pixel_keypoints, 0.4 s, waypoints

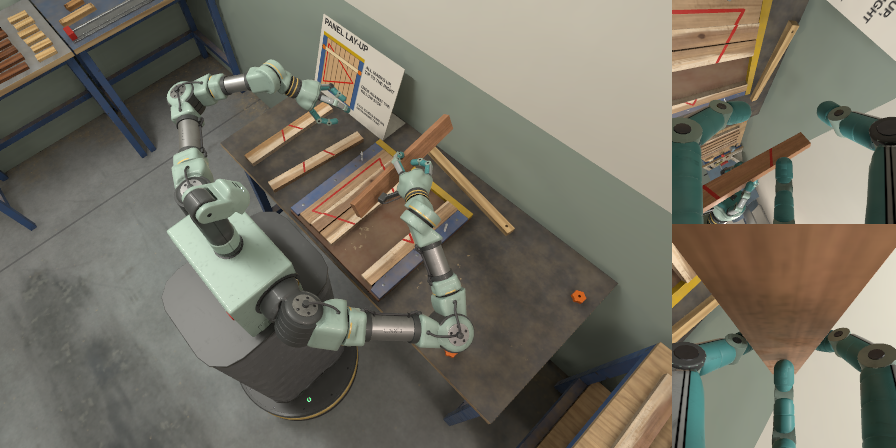R 208 -170 1189, 3 -67 74, 9 -74 -67, 34, tips 0 -34 146, 29 18 147, -6 4 138. L 14 -359 1335, 86 28 43, 12 -92 36, 67, tips 0 41 147, 36 -21 147, -36 -21 147. Base. Camera 2163, -8 -47 -88

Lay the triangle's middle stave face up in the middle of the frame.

R561415538551371508557357513t499521492i482475489m500500500 L491304494533306458524342451t500500500i500500500m500500500 B500500500
